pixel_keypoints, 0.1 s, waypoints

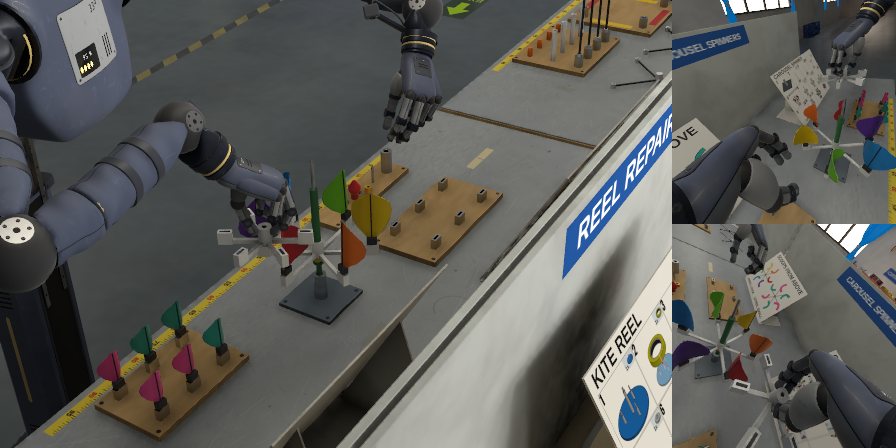R -109 4 1570, 5 83 55, 98 -15 14, 15, tips 15 31 124, 23 60 125, 6 61 125, -10 43 56, -22 42 51. L 100 -168 1823, -36 84 40, -29 -51 81, 33, tips 15 -22 124, 24 -71 125, 7 -71 126, -10 -40 66, -21 -40 59. Base. Camera 1139, -5 -83 -55

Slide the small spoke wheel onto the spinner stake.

R436333515436438515448435514t501507498i499497499m500495498r500500500l500500500 L582266500550347500560367500t500500500m500500500r500500500l500500500 B500500500
